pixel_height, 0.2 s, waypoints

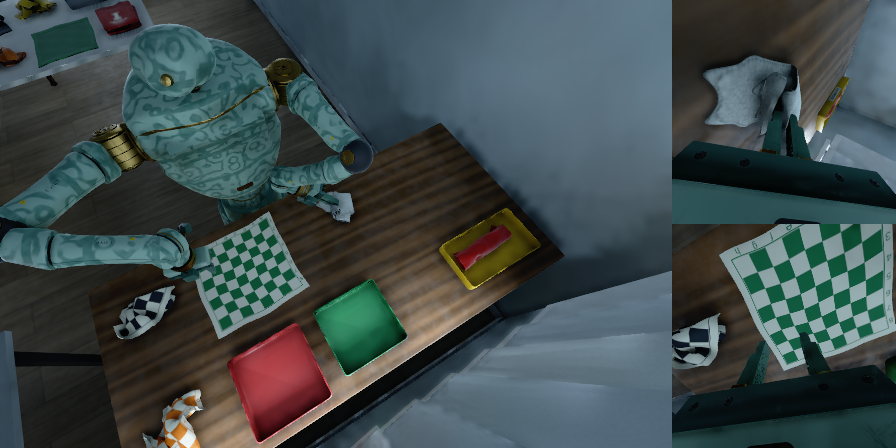R -389 856 240, 0 100 1, 94 -1 34, 44. L -10 960 529, 81 58 -11, 57 -82 -7, 8. Base. Camera 1005, 0 91 42, 100 0 0

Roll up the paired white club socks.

R202272149500501500499 L333201049500499500540 B500500500
